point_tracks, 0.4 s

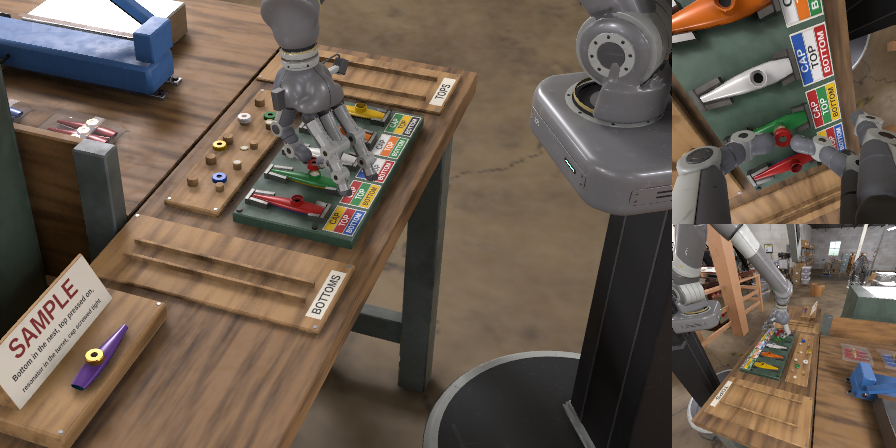R -35 -101 1681, 11 86 50, 72 28 -63, 17, tips 0 -23 158, 30 95 176, 0 18 160, -30 95 176. Base. Camera 976, 1 -80 -60
0: (304.4, 94.8, 1.621)
1: (305.9, 159.2, 1.693)
2: (322.0, 164.6, 1.670)
3: (0.000, -0.023, 0.158)
4: (0.030, 0.095, 0.176)
5: (0.000, 0.018, 0.160)
6: (-0.030, 0.095, 0.176)
base: (0.000, 0.000, 0.000)

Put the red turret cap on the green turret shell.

0: (304.4, 103.8, 1.631)
1: (308.8, 168.5, 1.699)
2: (318.6, 171.9, 1.685)
3: (0.000, -0.017, 0.156)
5: (0.000, 0.009, 0.155)
